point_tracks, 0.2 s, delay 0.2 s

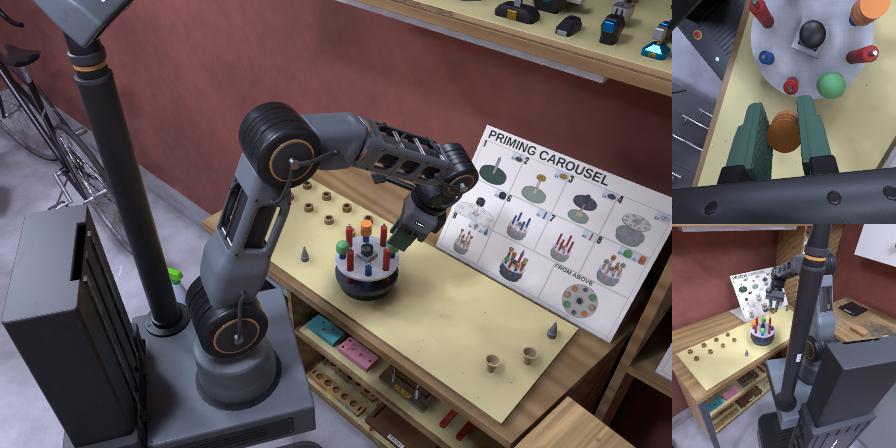R 124 25 1127, -42 63 65, 22 -63 75, 23. Base. Camera 922, -2 -77 -64
0: (431.2, 194.9, 1.049)
1: (397.3, 243.1, 1.111)
2: (400.4, 229.0, 1.143)
base: (0.000, 0.000, 0.000)

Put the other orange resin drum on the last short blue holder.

0: (403.8, 198.7, 1.063)
1: (373.1, 247.4, 1.122)
2: (372.9, 237.3, 1.144)
